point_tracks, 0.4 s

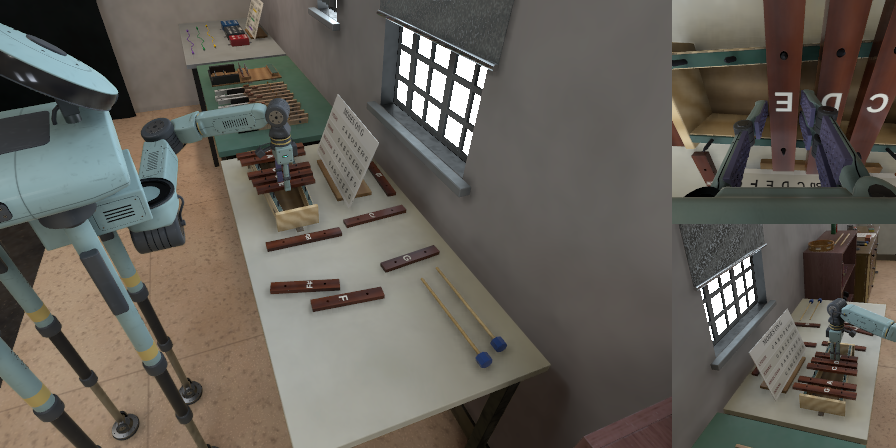R -170 -142 1331, 2 78 63, -33 -59 73, 38. Base. Camera 819, -1 -77 -63
0: (281.0, 149.2, 1.256)
1: (286.7, 185.4, 1.310)
2: (282.6, 176.6, 1.353)
base: (0.000, 0.000, 0.000)

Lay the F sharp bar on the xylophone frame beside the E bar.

0: (280.8, 147.5, 1.251)
1: (286.6, 183.8, 1.306)
2: (282.4, 175.0, 1.349)
